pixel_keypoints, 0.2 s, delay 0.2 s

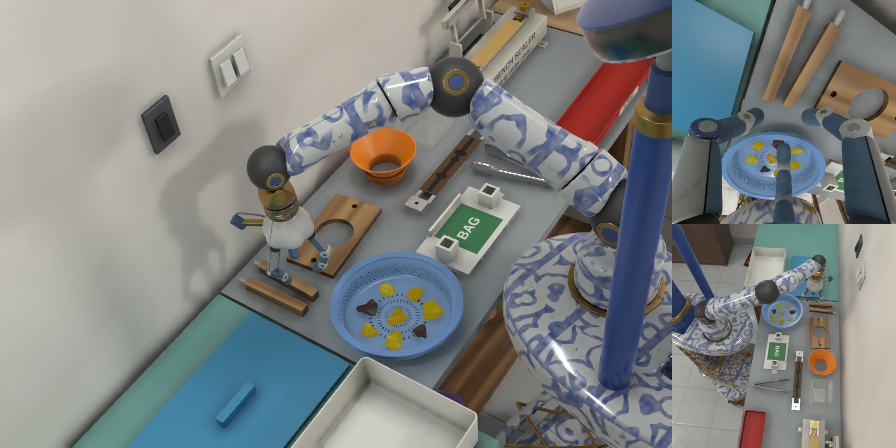R -67 75 1639, 17 66 73, 64 -64 43, 49, tips 0 -35 147, 28 16 146, -27 16 146. Base. Camera 1330, -12 -69 -72

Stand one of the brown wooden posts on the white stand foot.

R417499533420577531437550529t500506498i494497499m506496499 B500500500
